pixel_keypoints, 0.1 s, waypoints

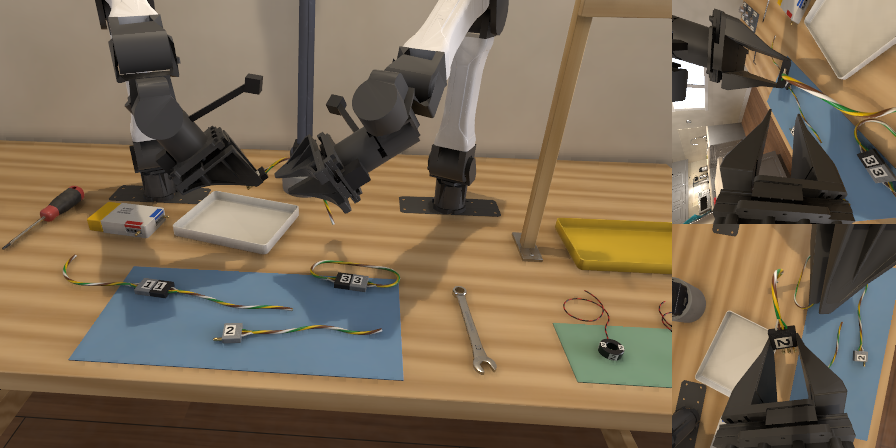R -127 -76 788, 53 67 52, 29 43 -85, 31. L -71 -65 756, -84 50 20, 51 62 59, 32. Camera 502, 1 -86 -52

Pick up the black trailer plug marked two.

R366336500415419495419432505 L517367506458449505440414506
